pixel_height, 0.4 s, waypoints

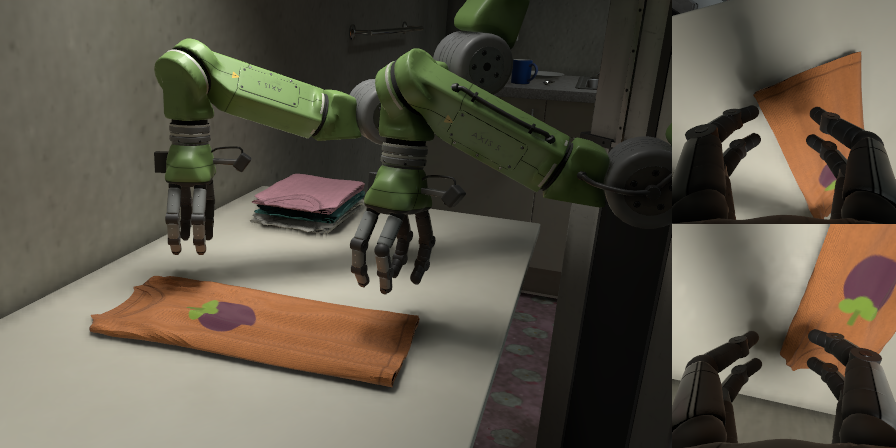R -216 349 927, -1 100 -7, 4 -7 -100, 55, tips 18 -36 147, 18 35 146, -18 36 147, -18 -36 147. L 82 347 792, -7 99 -14, -63 -15 -77, 56, tips 18 36 147, 18 -36 146, -18 -36 146, -18 36 147. Base. Camera 426, 1 33 94, 100 -2 0

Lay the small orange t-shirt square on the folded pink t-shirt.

R217235088503445502501t500499500i500500500m500500501r500499499 L338289087503554494501t500500500i500500500m500500500r500501500 B500500500
